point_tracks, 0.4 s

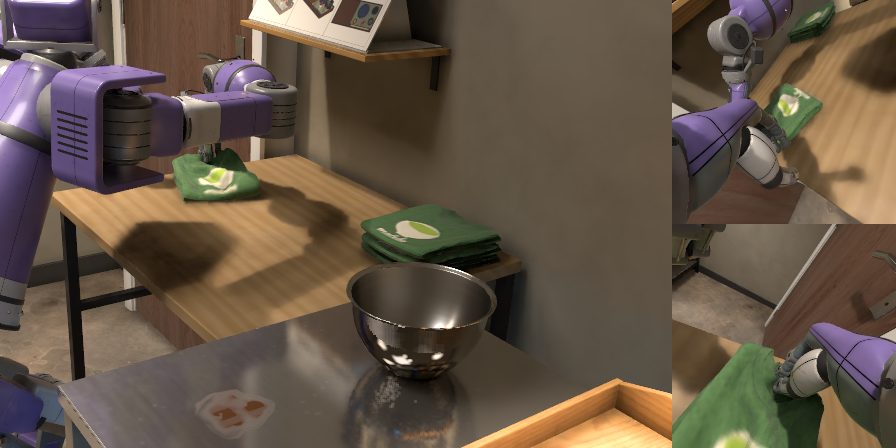R -293 -152 1935, -4 94 34, -35 -33 88, 0, tips 16 39 125, 22 52 126, 4 50 125, -13 47 122. L -459 -206 1838, -5 93 37, -100 -5 -2, 31, tips 15 -24 125, 21 -70 125, 4 -70 125, -12 -70 121. Base. Camera 628, 5 -93 -36
0: (204.8, 103.6, 1.894)
1: (206.4, 157.1, 1.926)
2: (204.5, 154.8, 1.944)
3: (0.016, 0.039, 0.125)
4: (0.022, 0.052, 0.126)
5: (0.004, 0.050, 0.125)
6: (-0.013, 0.047, 0.122)
10: (119.5, 71.9, 1.794)
11: (109.9, 126.8, 1.838)
12: (133.6, 127.9, 1.839)
13: (0.015, -0.024, 0.125)
14: (0.021, -0.070, 0.125)
15: (0.004, -0.070, 0.125)
16: (-0.012, -0.070, 0.121)
base: (0.000, 0.000, 0.000)

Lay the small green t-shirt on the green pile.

0: (205.5, 90.1, 1.873)
1: (206.8, 144.4, 1.905)
2: (204.9, 142.1, 1.923)
3: (0.019, 0.071, 0.110)
4: (0.019, 0.032, 0.117)
5: (0.005, 0.042, 0.120)
6: (-0.013, 0.046, 0.121)
10: (119.5, 71.9, 1.794)
11: (109.9, 126.8, 1.838)
12: (133.6, 128.0, 1.839)
13: (0.015, -0.024, 0.124)
15: (0.004, -0.069, 0.125)
16: (-0.013, -0.069, 0.121)
